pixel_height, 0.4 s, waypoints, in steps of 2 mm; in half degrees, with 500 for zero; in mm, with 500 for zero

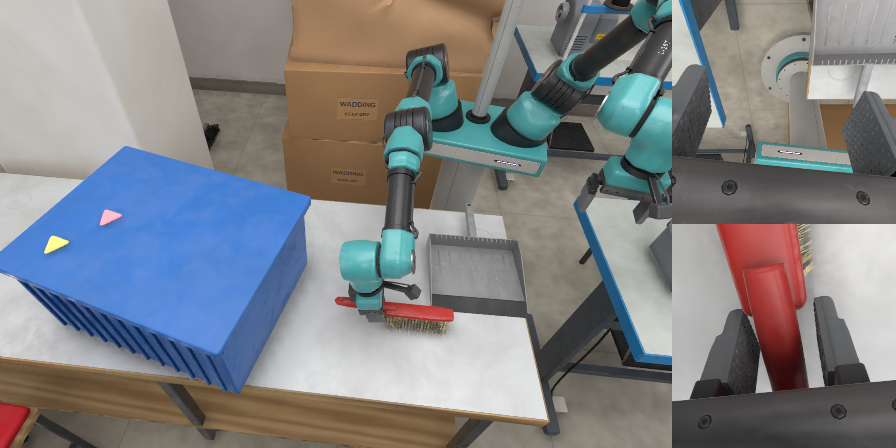R 108 858 494, 26 97 -3, -12 0 -99, 41. L 558 576 562, 0 100 0, -96 0 30, 94. Camera 1668, 1 75 67, 100 -1 0

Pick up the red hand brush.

R376306408500500500460 L608207545
